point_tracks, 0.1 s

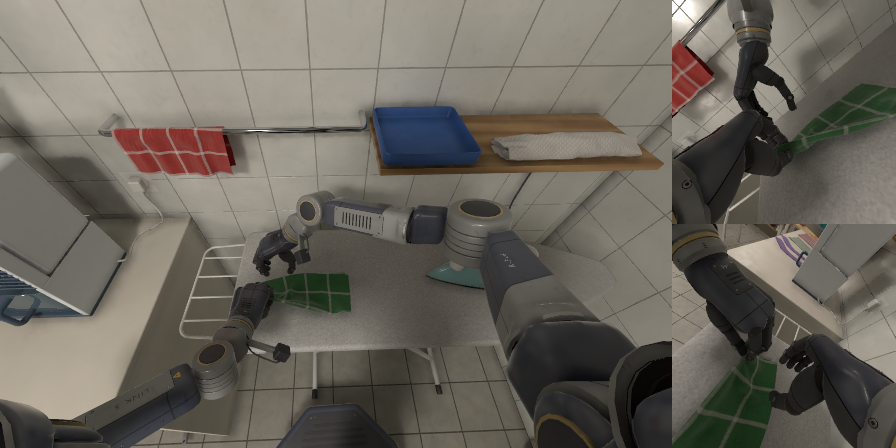R -152 122 703, 1 70 72, -100 2 -1, 46, tips 15 17 124, 21 77 126, 4 77 125, -12 78 122, -28 80 109. L -171 195 682, 3 28 96, -9 96 -28, 0, tips 18 -44 123, 19 -56 126, 5 -49 124, -12 -44 120, -27 -53 109. Base. Camera 1583, 0 -64 -77
0: (269.0, 239.7, 0.617)
1: (289.8, 269.2, 0.703)
2: (264.9, 269.7, 0.703)
3: (0.015, 0.017, 0.124)
4: (0.021, 0.077, 0.126)
5: (0.004, 0.077, 0.125)
6: (-0.012, 0.078, 0.122)
7: (-0.028, 0.080, 0.109)
10: (252.2, 299.5, 0.566)
11: (267.2, 303.8, 0.679)
12: (268.4, 295.7, 0.684)
13: (0.018, -0.044, 0.123)
14: (0.019, -0.056, 0.126)
15: (0.005, -0.049, 0.124)
16: (-0.012, -0.044, 0.120)
17: (-0.027, -0.053, 0.109)
base: (0.000, 0.000, 0.000)

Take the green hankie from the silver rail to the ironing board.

0: (263.7, 241.4, 0.621)
1: (285.0, 271.3, 0.706)
2: (260.1, 271.9, 0.705)
7: (-0.028, 0.079, 0.109)
10: (251.9, 301.2, 0.563)
11: (267.0, 305.3, 0.676)
12: (268.3, 297.1, 0.681)
13: (0.018, -0.065, 0.112)
14: (0.019, -0.038, 0.119)
15: (0.005, -0.044, 0.121)
